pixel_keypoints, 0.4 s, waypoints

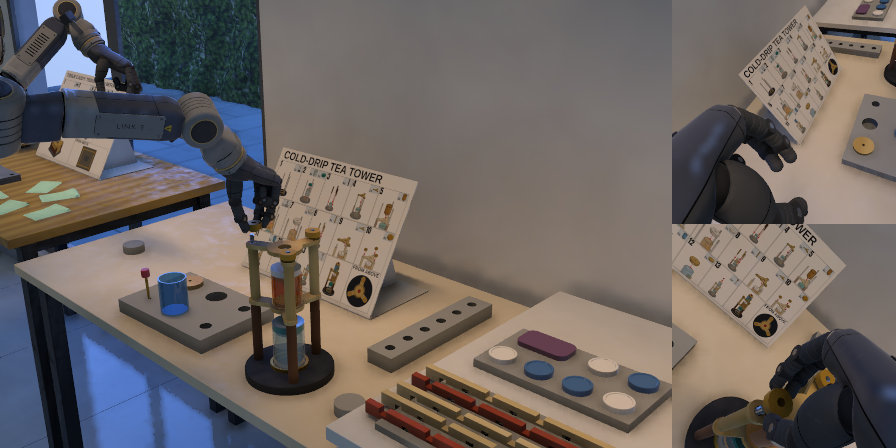R -145 -3 1419, 3 93 36, 64 -29 71, 20, tips 15 31 124, 24 65 125, 7 66 125, -10 43 56, -22 42 51. L -506 -285 1881, 3 100 -8, -100 3 -2, 32, tips 15 -24 124, 24 -70 125, 6 -70 125, -10 -40 66, -21 -39 60. Base. Camera 772, -2 -94 -35

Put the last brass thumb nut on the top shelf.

R410404501409506505419499498t501511497i499494498m499492497r500500500l501499501 L281239500269315500294314500i500499500m500501500r500500499l500500500 B500500500
